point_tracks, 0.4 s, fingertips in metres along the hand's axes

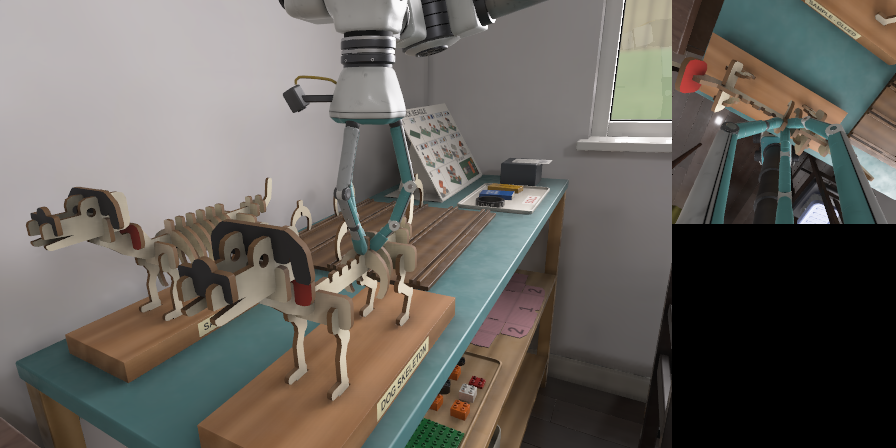R 36 22 552, 0 96 29, 53 -24 81, 4, tips 0 -9 201, 6 6 201, -6 6 201. Base. Camera 342, -5 -96 -29
0: (365.7, 142.2, 0.517)
1: (359.5, 243.6, 0.542)
2: (368.8, 238.2, 0.561)
3 thumb: (0.000, -0.009, 0.201)
4 index: (0.006, 0.006, 0.201)
5 middle: (-0.006, 0.006, 0.201)
base: (0.000, 0.000, 0.000)

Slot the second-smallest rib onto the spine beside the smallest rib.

0: (365.9, 140.0, 0.517)
1: (360.0, 241.4, 0.542)
2: (369.0, 236.2, 0.561)
3 thumb: (0.000, -0.009, 0.200)
